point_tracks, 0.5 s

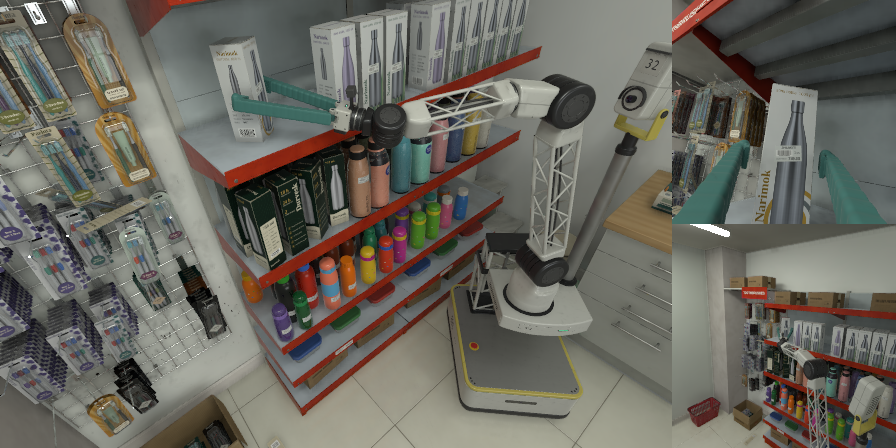R -244 -383 1024, -94 -28 16, 31 -61 73, 134. Camera 1955, -9 -78 -62
0: (289.4, 101.3, 1.004)
1: (238.0, 101.7, 0.968)
2: (263.6, 83.4, 1.080)

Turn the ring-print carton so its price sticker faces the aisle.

0: (275.7, 98.3, 1.012)
1: (227.9, 95.5, 0.989)
2: (248.0, 82.6, 1.072)
